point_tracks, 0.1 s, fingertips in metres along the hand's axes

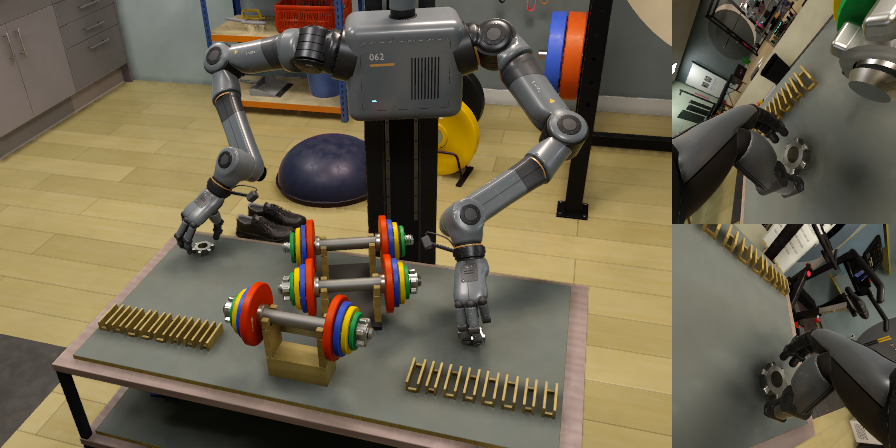R -340 43 1738, -11 75 65, -77 34 -53, 65, tips 17 6 124, 27 87 124, 6 88 124, -13 40 66. L 280 207 1397, 29 86 43, 20 -49 85, 65, tips 17 -6 124, 27 -88 125, 6 -88 125, -13 -40 66. Base. Camera 1727, -6 -85 -53
0: (200.2, 203.4, 1.661)
1: (215.5, 234.0, 1.761)
2: (186.0, 246.0, 1.715)
3 thumb: (0.017, 0.006, 0.124)
4 index: (0.027, 0.087, 0.124)
5 middle: (0.006, 0.088, 0.124)
6 ring: (-0.013, 0.040, 0.066)
10: (460.1, 276.1, 1.346)
11: (473.2, 312.1, 1.433)
12: (471.8, 337.8, 1.361)
13 thumb: (0.017, -0.006, 0.124)
14 index: (0.027, -0.088, 0.125)
15 middle: (0.006, -0.088, 0.125)
16 ring: (-0.013, -0.040, 0.066)
base: (0.000, 0.000, 0.000)

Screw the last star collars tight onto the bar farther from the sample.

0: (200.4, 206.7, 1.667)
1: (215.4, 237.0, 1.768)
2: (186.2, 249.2, 1.722)
3 thumb: (0.017, 0.006, 0.123)
4 index: (0.027, 0.088, 0.124)
6 ring: (-0.013, 0.040, 0.067)
10: (460.3, 281.0, 1.352)
11: (473.1, 316.4, 1.440)
12: (472.1, 342.4, 1.367)
14 index: (0.028, -0.088, 0.125)
15 middle: (0.006, -0.089, 0.125)
16 ring: (-0.013, -0.041, 0.066)
